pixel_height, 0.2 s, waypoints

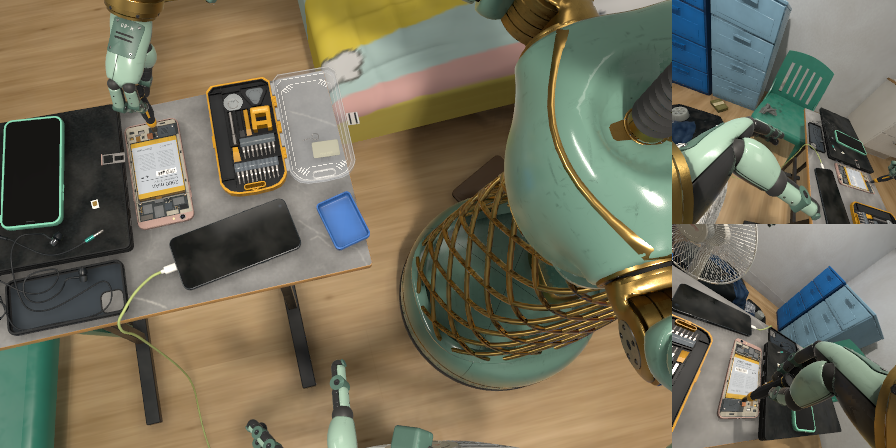R -241 740 397, -10 99 -5, -34 -8 -94, 5, tips 12 30 104, 20 49 105, 5 47 105. L -35 641 28, -38 45 81, 78 -32 54, 81, tips 13 10 103, 18 -89 104, 3 -89 105. Camera 853, 0 95 30, 100 0 0

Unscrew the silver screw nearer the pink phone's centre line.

R138094117500503500495t501509497i499494498m500496498 L296400212500500500500
